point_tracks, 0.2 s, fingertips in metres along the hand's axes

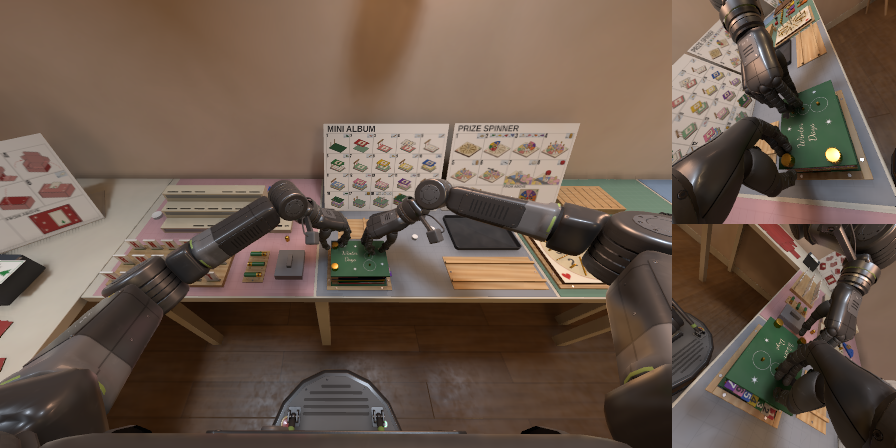R 118 72 641, 1 66 75, -100 0 1, 9, tips 15 35 124, 24 59 125, 6 59 125, -10 40 66, -22 39 59. L -5 58 652, -1 67 74, -92 29 -27, 26, tips 15 -26 124, 24 -67 125, 7 -68 125, -10 -41 62, -21 -39 56. Base. Head 0 47. Camera 604, 0 -66 -75
0: (382.8, 220.2, 0.551)
1: (381.3, 248.2, 0.641)
2: (371.2, 248.2, 0.642)
3 thumb: (0.015, 0.035, 0.124)
4 index: (0.024, 0.059, 0.125)
5 middle: (0.006, 0.059, 0.125)
6 ring: (-0.010, 0.040, 0.066)
7 little: (-0.022, 0.039, 0.059)
10: (333.5, 214.3, 0.563)
11: (326.0, 245.6, 0.646)
12: (340.5, 240.6, 0.658)
13 thumb: (0.015, -0.026, 0.124)
14 index: (0.024, -0.067, 0.125)
15 middle: (0.007, -0.068, 0.125)
16 ring: (-0.010, -0.041, 0.062)
17 little: (-0.021, -0.039, 0.056)
base: (0.000, 0.000, 0.000)
head: (0.002, 0.820)

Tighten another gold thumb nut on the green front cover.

0: (382.7, 221.9, 0.554)
1: (381.6, 249.6, 0.644)
2: (370.8, 249.6, 0.644)
3 thumb: (0.015, 0.034, 0.125)
4 index: (0.023, 0.060, 0.126)
7 little: (-0.021, 0.039, 0.059)
10: (333.2, 214.1, 0.563)
11: (327.6, 247.1, 0.642)
12: (339.1, 238.3, 0.663)
13 thumb: (0.015, -0.027, 0.124)
15 middle: (0.006, -0.067, 0.125)
16 ring: (-0.010, -0.041, 0.064)
17 little: (-0.021, -0.039, 0.059)
